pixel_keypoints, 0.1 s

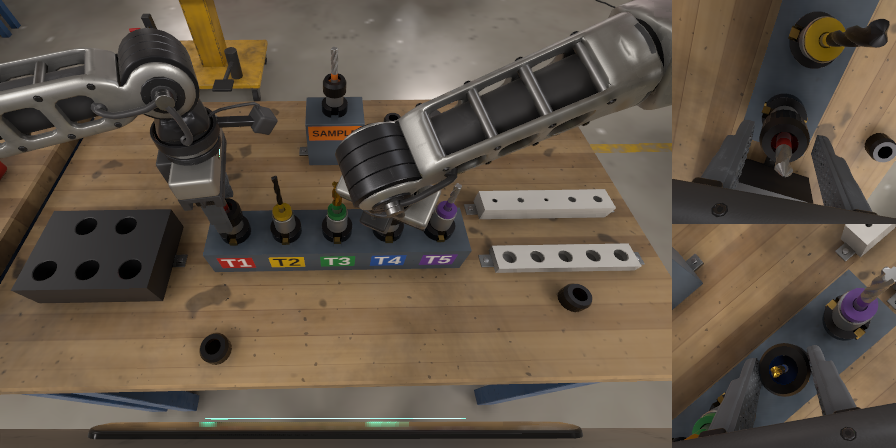R 84 -25 484, 23 11 97, 89 39 -25, 41. L -163 -24 478, 0 54 84, 15 83 -54, 52. Base. Head 0 57. Camera 518, 0 -54 -84

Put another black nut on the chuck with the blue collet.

R550448507540465502571485508 L358383502387505501389446501 B500500500 E500500
